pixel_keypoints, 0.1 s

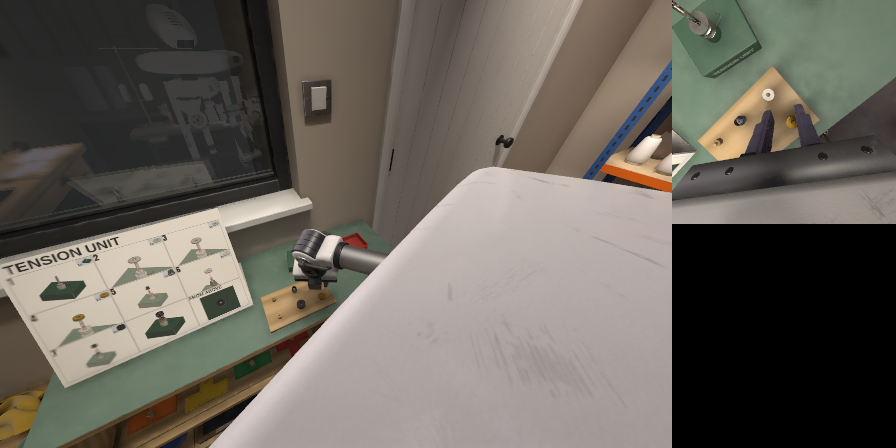R -50 174 663, 1 55 84, 100 2 -3, 30. Base. Camera 610, 0 -78 -62

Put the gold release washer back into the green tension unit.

R480573490476594492492595491 B500500500
